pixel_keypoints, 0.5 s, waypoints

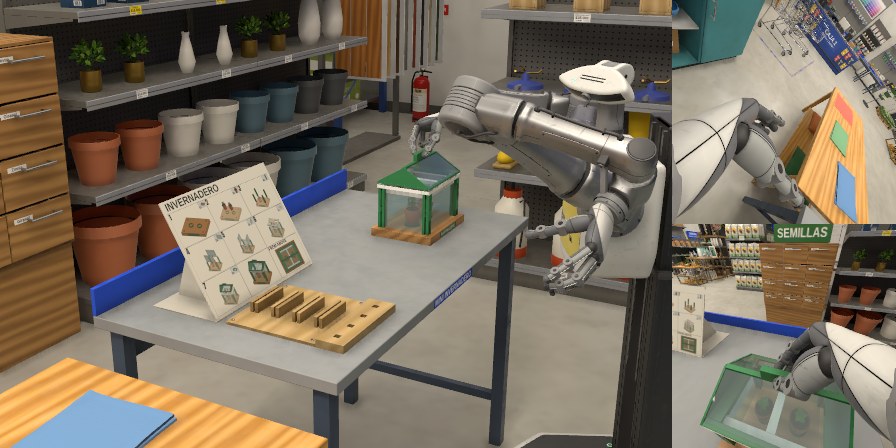R 246 -207 2575, -30 94 -17, -87 -19 46, 7, tips 17 39 134, 25 62 135, 7 62 136, -11 47 60. L 363 55 1561, -93 33 15, -13 -69 71, 104, tips 9 10 133, 25 -112 135, 6 -113 135, -11 -113 131. Base. Camera 865, -1 -95 -32

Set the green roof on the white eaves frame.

R594339500588396500578394501t500499500i500502500m500502500r500500500 L768512499692510499713584499 B500500500
